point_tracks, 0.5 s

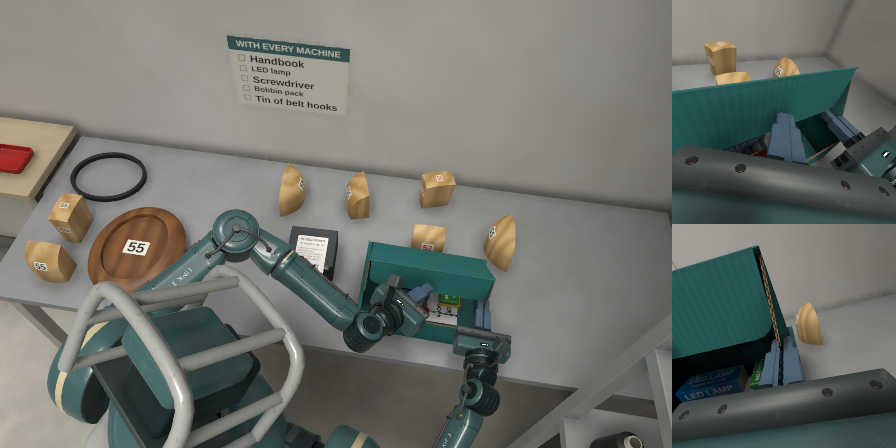R 326 180 1139, 20 -78 59, 98 18 -10, 2. L 193 142 1101, 68 -29 67, 68 59 -43, 0. Base. Camera 1964, 2 -59 -81
0: (480.0, 354.4, 1.068)
1: (476.9, 303.1, 1.140)
2: (487.0, 305.1, 1.138)
10: (390.8, 312.1, 1.020)
11: (428.3, 292.2, 1.097)
12: (421.2, 286.1, 1.105)
base: (0.000, 0.000, 0.000)

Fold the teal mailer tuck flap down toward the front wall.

0: (480.1, 354.5, 1.068)
1: (477.7, 303.4, 1.141)
2: (486.8, 305.2, 1.139)
10: (390.5, 309.0, 1.033)
11: (427.6, 288.6, 1.108)
12: (420.5, 282.6, 1.117)
